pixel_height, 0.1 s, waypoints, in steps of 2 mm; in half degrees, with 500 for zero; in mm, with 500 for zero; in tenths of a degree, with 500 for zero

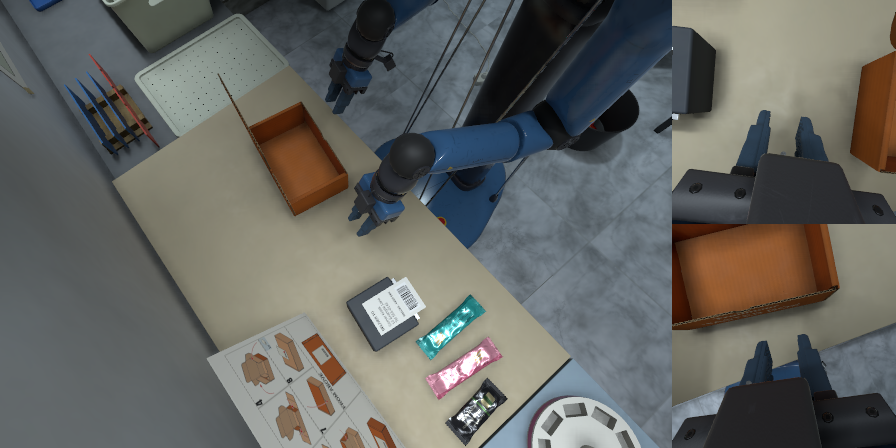R -39 737 573, -40 90 -18, -45 -3 89, 30. L 15 734 255, -38 90 -22, -44 3 90, 30. Base. Camera 1617, -5 94 33, 100 5 0

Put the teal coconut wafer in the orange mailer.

R334102440500499501500 L364226441500500501500 B500499500
